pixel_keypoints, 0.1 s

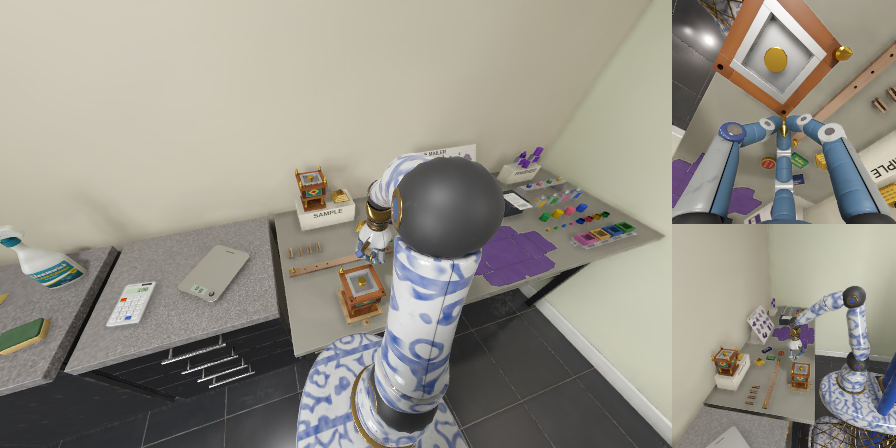R 113 107 714, 0 71 70, -44 -63 64, 4, tips 0 -11 145, 9 5 146, -9 5 146. Base. Camera 760, 0 -71 -70

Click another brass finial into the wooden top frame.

R539512506537557500531543510t500521487i473484478m525486480
